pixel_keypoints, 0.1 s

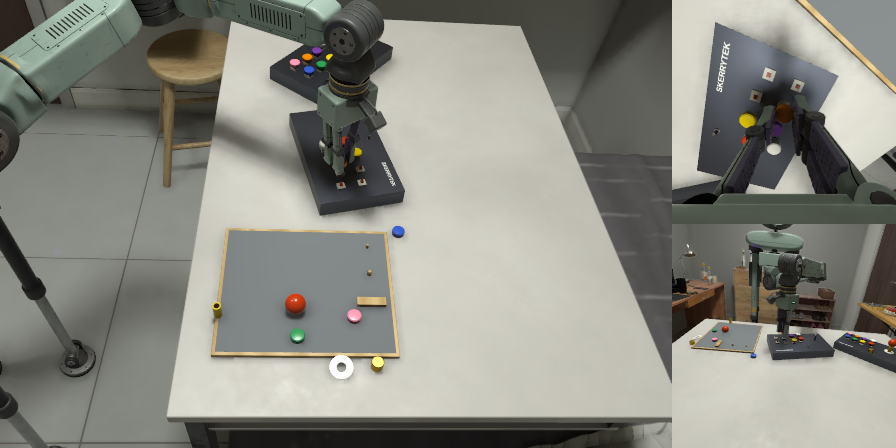R 10 -121 1034, -6 65 76, -80 42 -43, 20. Camera 789, 7 -65 -76

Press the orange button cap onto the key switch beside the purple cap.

R510322510512398507498407511
